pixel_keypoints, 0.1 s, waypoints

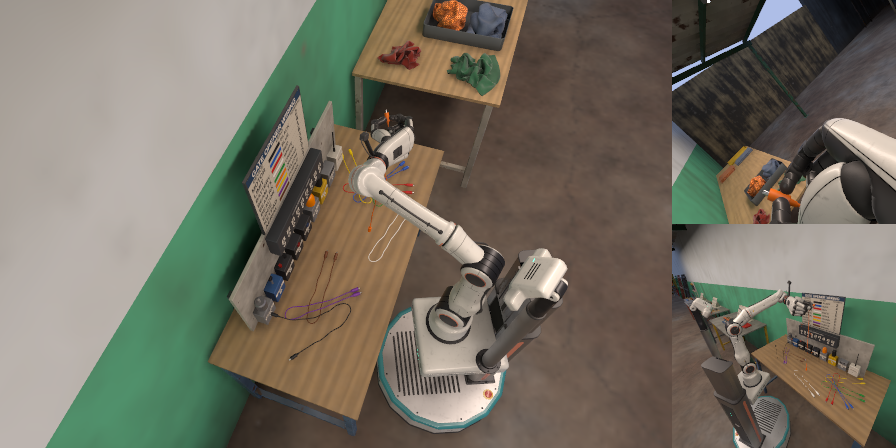R 165 -341 1498, -19 -68 71, 97 -22 6, 0, tips 26 51 155, 26 80 157, 9 64 89, -14 61 79, -31 60 72. Base. Camera 1819, -5 -50 -87

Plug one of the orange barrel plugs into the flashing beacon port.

R557367506544338505550336505t501504498i501496498m500500500r499500500l501499501
